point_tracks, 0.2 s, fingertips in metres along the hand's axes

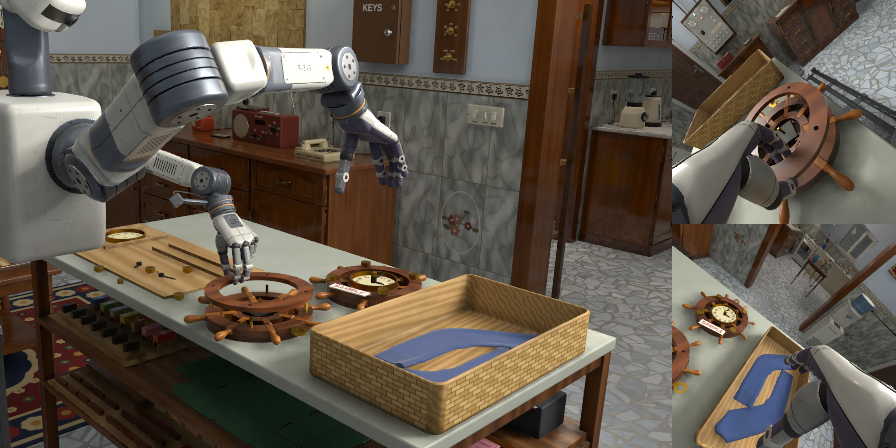R 48 -72 1272, -3 97 25, 71 -15 68, 96, tips 15 -12 123, 21 106 124, 4 106 125, -13 107 122, -28 104 102. L -229 116 1625, -1 98 22, -66 -17 73, 24, tips 15 -28 124, 23 -67 125, 6 -67 125, -10 -42 56, -22 -42 51. Base. Camera 599, 3 -97 -25
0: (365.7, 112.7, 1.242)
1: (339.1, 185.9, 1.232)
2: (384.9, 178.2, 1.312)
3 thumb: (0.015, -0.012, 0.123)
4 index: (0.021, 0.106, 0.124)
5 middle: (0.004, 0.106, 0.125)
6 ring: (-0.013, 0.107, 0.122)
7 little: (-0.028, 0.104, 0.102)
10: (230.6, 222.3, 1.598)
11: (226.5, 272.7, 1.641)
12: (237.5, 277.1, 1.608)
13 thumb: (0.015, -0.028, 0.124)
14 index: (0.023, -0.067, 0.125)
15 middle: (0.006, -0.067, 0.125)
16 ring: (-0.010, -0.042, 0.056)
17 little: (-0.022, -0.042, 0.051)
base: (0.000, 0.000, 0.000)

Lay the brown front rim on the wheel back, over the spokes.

0: (365.5, 112.6, 1.242)
1: (338.9, 185.7, 1.232)
2: (384.7, 178.1, 1.312)
10: (229.7, 222.9, 1.600)
11: (228.2, 274.3, 1.635)
12: (235.5, 276.9, 1.614)
13 thumb: (0.018, -0.059, 0.111)
14 index: (0.021, -0.050, 0.119)
15 middle: (0.005, -0.049, 0.118)
16 ring: (-0.010, -0.042, 0.057)
17 little: (-0.021, -0.041, 0.051)
